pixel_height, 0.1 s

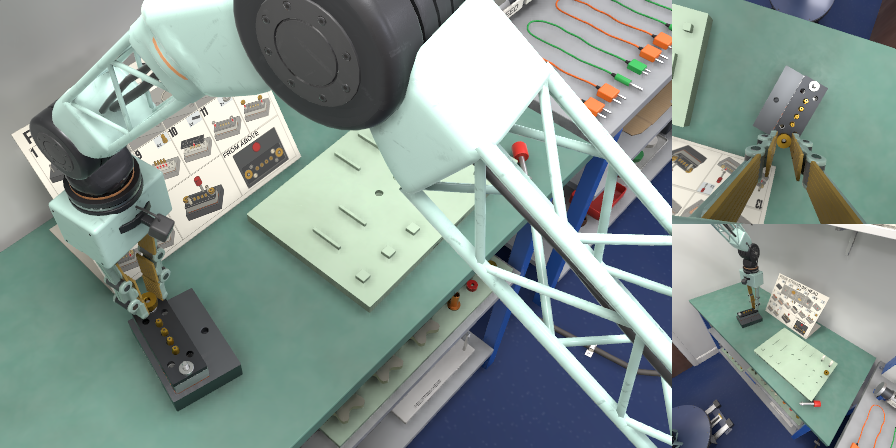R -275 934 592, 0 100 0, -57 0 -82, 26. Camera 1041, 0 79 61, 100 0 0

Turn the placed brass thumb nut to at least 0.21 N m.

R144293106500542500474
